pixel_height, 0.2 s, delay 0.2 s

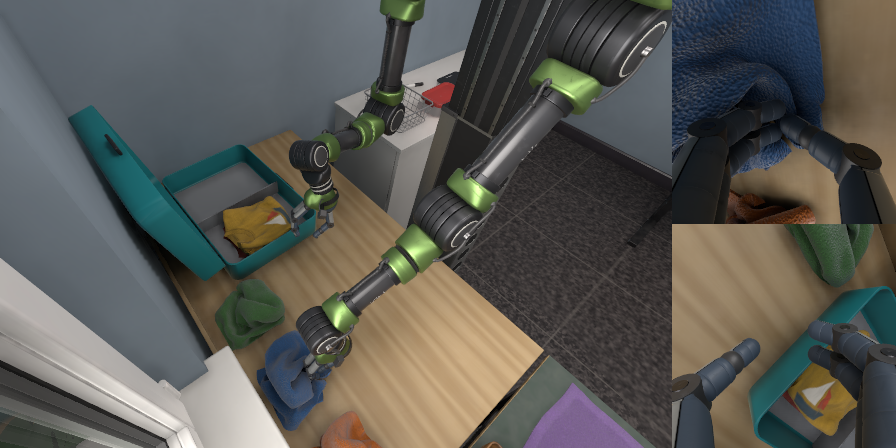R -56 770 611, -34 91 -25, -93 -36 -7, 40, tips 0 -29 145, 12 28 146, -12 28 147. L -13 921 281, -28 95 -15, 87 31 38, 0, tips 0 6 142, 12 -8 145, -12 -8 146. Base. Camera 942, 3 77 64, 100 -3 0

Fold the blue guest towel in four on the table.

R306231172500500500500t500501500i500500500m500500500 L317369018t500483490i500517492m500518491 B500500500
